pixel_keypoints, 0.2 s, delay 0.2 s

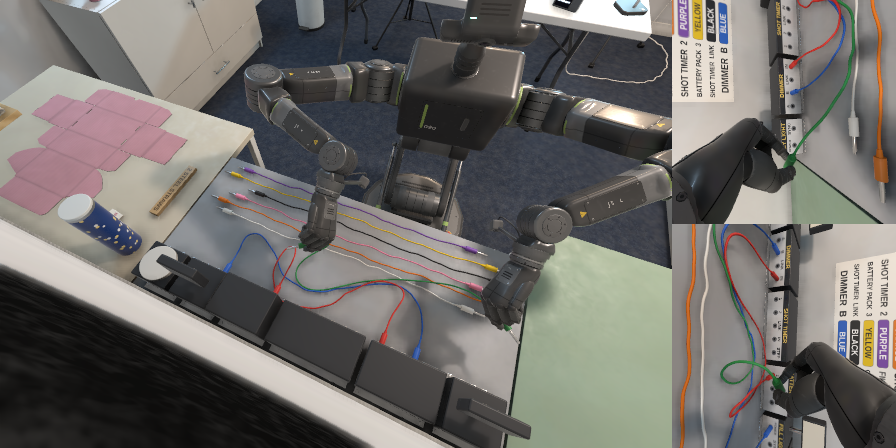R -74 47 749, -62 54 57, 28 83 -48, 2, tips 15 35 124, 16 60 125, 7 45 64, -10 42 57, -21 42 52. L 358 208 643, 31 89 34, 91 -38 18, 2, tips 15 -34 125, 16 -58 126, 7 -44 65, -10 -42 58, -22 -41 52. Base. Camera 789, -3 -49 -87

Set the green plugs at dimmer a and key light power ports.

R536501476503546465506554471t501504499i501496499m500500500r500500500l500500500 L670573499671646495665649499t501493498i501507499m500500500r500500500l500500500 B500500500
